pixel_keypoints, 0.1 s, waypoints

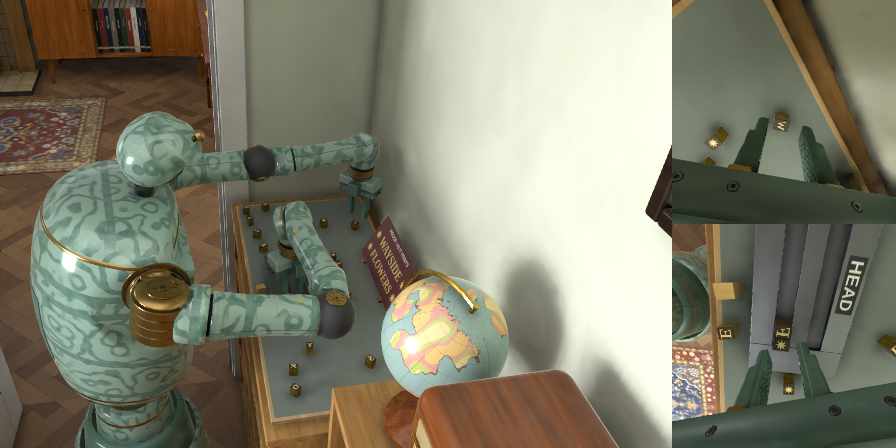R -107 161 1545, -6 81 58, 84 -28 47, 29. L 63 -34 1844, -5 82 57, 85 33 -40, 35. Base. Camera 1941, 5 -82 -58

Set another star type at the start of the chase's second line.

R459547489451615486464599493 L524427500 B500499500
